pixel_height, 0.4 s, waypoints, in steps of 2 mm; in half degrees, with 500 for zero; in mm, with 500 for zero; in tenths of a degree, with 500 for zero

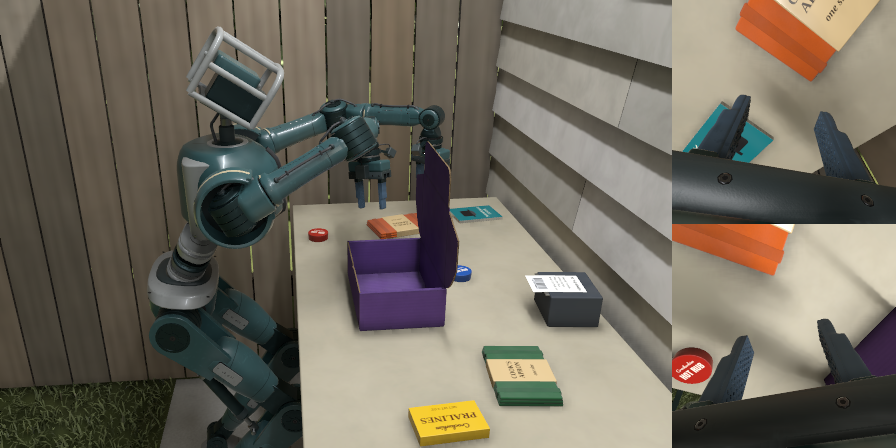R 91 633 1637, 7 98 -20, 79 -18 -58, 60. L 268 637 1790, 0 100 0, -65 0 76, 60. Base. Camera 1547, -1 39 92, 100 1 0

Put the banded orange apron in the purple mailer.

R368202451517547500500 L434192448500541500500
